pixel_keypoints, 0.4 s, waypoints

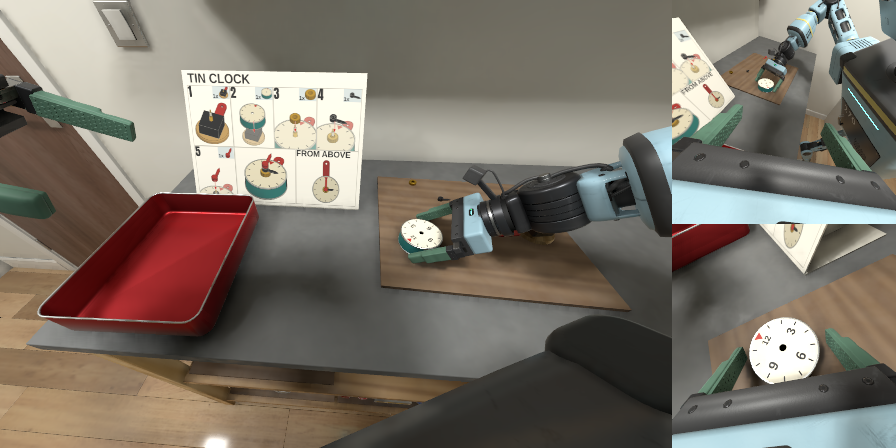R 176 25 469, -70 27 67, 37 -67 65, 110. L -223 -58 196, 91 21 37, 11 72 -69, 110. Base. Camera 1240, 0 -70 -71

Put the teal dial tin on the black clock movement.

R647491500579542523585493480 L087315500 B500500500
